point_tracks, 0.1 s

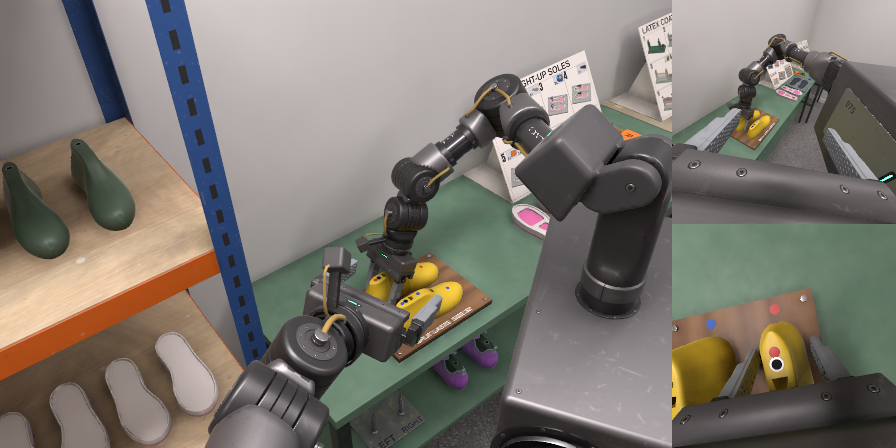R 101 160 1372, -23 87 43, -57 -48 66, 66. L 69 80 764, 50 -28 82, 85 34 -40, 110. Base. Camera 1019, -8 -78 -62
0: (393.6, 248.1, 1.321)
1: (391.2, 303.8, 1.344)
2: (367.6, 282.7, 1.401)
10: (343.3, 325.7, 0.665)
11: (436.5, 306.0, 0.738)
12: (345.5, 266.7, 0.790)
base: (0.000, 0.000, 0.000)

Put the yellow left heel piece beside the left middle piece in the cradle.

0: (393.6, 248.3, 1.321)
1: (391.4, 304.2, 1.343)
2: (367.4, 282.6, 1.402)
10: (343.1, 325.7, 0.666)
11: (436.3, 306.0, 0.738)
12: (345.3, 266.7, 0.790)
